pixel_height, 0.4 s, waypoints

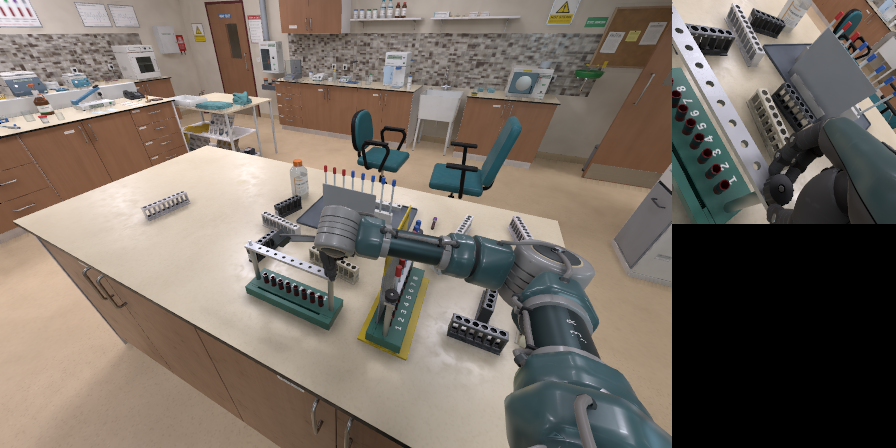R -15 473 468, 0 100 0, -3 0 100, 23, tips 10 25 124, 26 63 125, 5 64 126, -10 43 56, -22 42 51. Base. Head -29 35. Camera 657, 0 58 81, 100 0 0

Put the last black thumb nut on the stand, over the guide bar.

R328249248500498500516t504495501i498511500m501509500r500498508l501498507 B500500500 E501499
